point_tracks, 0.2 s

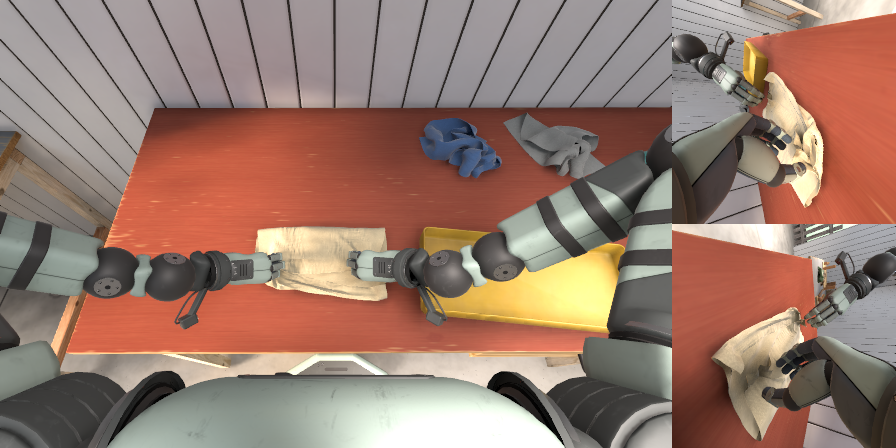R 69 83 654, 0 -2 100, -100 1 0, 31, tips 12 18 104, 18 61 105, 4 61 105, -11 61 102. L -147 87 651, 0 -2 100, -100 -1 0, 31, tips 13 -18 104, 17 -61 105, 3 -61 105, -11 -61 102. Base. Head 0 62. Camera 1516, 0 -47 -88
0: (376.8, 275.1, 0.534)
1: (381.5, 264.0, 0.654)
2: (356.5, 264.4, 0.654)
3: (0.012, 0.018, 0.104)
4: (0.018, 0.061, 0.105)
5: (0.004, 0.061, 0.105)
6: (-0.011, 0.061, 0.102)
10: (245.1, 277.7, 0.531)
11: (249.3, 266.1, 0.651)
12: (274.4, 266.3, 0.651)
13: (0.013, -0.018, 0.104)
14: (0.017, -0.061, 0.105)
15: (0.003, -0.061, 0.105)
16: (-0.011, -0.061, 0.102)
base: (0.000, 0.000, 0.000)
head: (0.001, 1.082)

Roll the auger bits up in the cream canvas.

0: (378.2, 272.0, 0.521)
1: (382.6, 264.0, 0.641)
2: (357.3, 264.3, 0.641)
3: (0.012, 0.017, 0.105)
4: (0.018, 0.061, 0.106)
5: (0.004, 0.061, 0.106)
10: (242.6, 274.6, 0.518)
11: (247.4, 266.1, 0.638)
12: (272.9, 266.3, 0.638)
13: (0.012, -0.017, 0.104)
15: (0.004, -0.061, 0.105)
head: (0.004, 1.080)
